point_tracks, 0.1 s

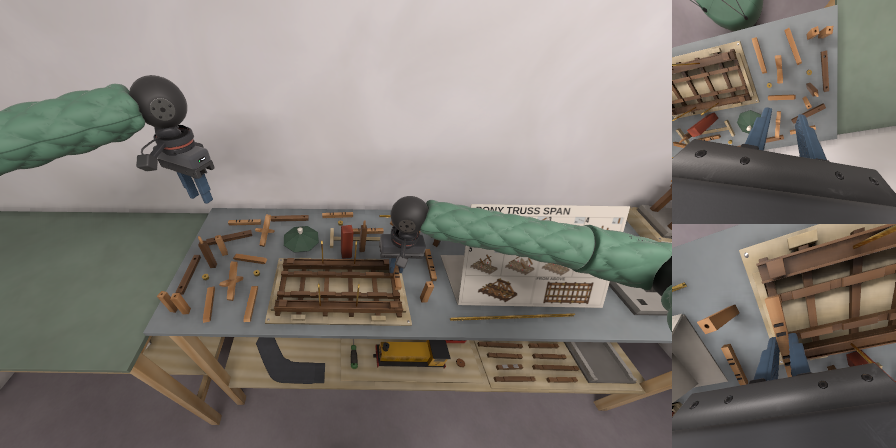R 174 128 765, 1 72 69, -100 -1 2, 15. L -321 -69 624, 0 73 68, -90 -29 32, 34. Base. Head 1 43. Camera 1594, 0 -73 -69
0: (402.3, 239.1, 0.682)
1: (401.3, 267.3, 0.765)
2: (389.1, 267.1, 0.766)
10: (178.3, 146.8, 0.543)
11: (190.6, 191.0, 0.633)
12: (207.7, 196.9, 0.616)
base: (0.000, 0.000, 0.000)
head: (0.025, 0.750)

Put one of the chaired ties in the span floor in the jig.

0: (397.5, 247.5, 0.683)
1: (394.1, 274.8, 0.766)
2: (387.2, 274.7, 0.766)
10: (188.6, 151.7, 0.593)
11: (200.2, 191.0, 0.686)
12: (213.3, 198.3, 0.663)
head: (0.023, 0.749)
